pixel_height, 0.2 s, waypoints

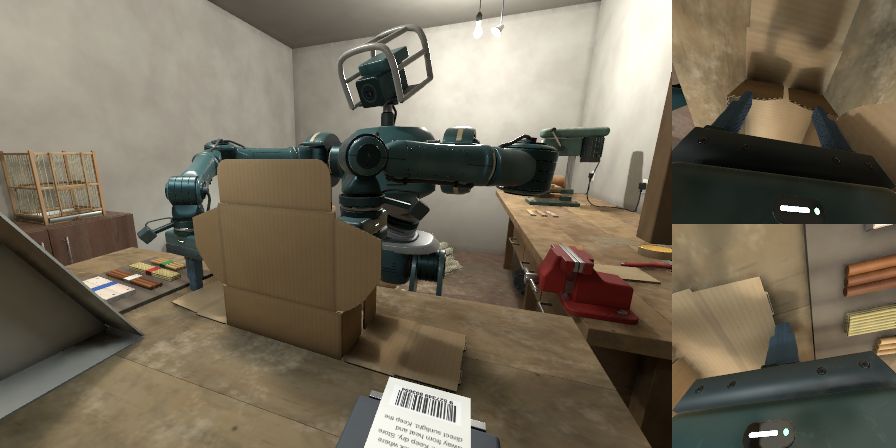R -312 283 640, -2 100 2, -89 -2 46, 0. L 39 214 468, 1 100 0, -46 0 -89, 84. Base. Camera 298, 0 23 97, 100 1 0

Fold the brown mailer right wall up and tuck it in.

R197278030499500498500 L361293071500500500501 B500500500
